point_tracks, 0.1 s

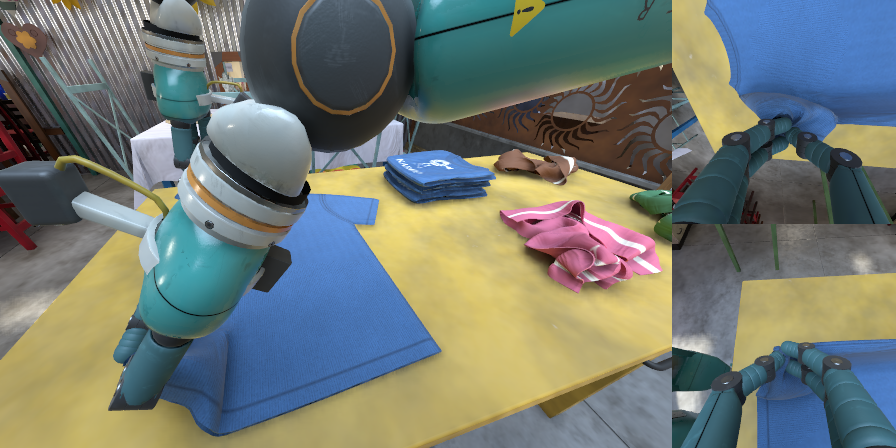R -146 100 172, -61 72 32, -25 -56 79, 0, tips 0 -7 145, 12 5 147, -12 8 146. L -225 -85 366, -22 76 62, 16 65 -74, 0, tips 0 11 145, 12 0 146, -12 -2 145. Base. Head 0 35. Camera 1057, 0 -82 -57
0: (213.9, 245.2, 0.134)
1: (139.4, 367.0, 0.165)
2: (150.3, 340.5, 0.180)
3: (0.000, -0.007, 0.145)
4: (0.012, 0.005, 0.147)
5: (-0.012, 0.008, 0.146)
10: (182.5, 88.4, 0.291)
11: (195.4, 174.2, 0.358)
12: (199.0, 168.3, 0.373)
13: (0.000, 0.011, 0.145)
14: (0.012, 0.000, 0.146)
15: (-0.012, -0.002, 0.145)
base: (0.000, 0.000, 0.000)
head: (0.000, 0.609)

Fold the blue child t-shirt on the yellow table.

0: (246.9, 250.9, 0.143)
1: (155.9, 365.4, 0.167)
2: (165.3, 339.5, 0.183)
3: (0.000, 0.018, 0.130)
4: (0.012, -0.016, 0.136)
5: (-0.012, -0.010, 0.137)
10: (205.0, 94.0, 0.297)
11: (210.5, 176.4, 0.365)
12: (214.7, 170.5, 0.380)
13: (0.000, -0.013, 0.131)
14: (0.012, 0.019, 0.135)
15: (-0.012, 0.015, 0.136)
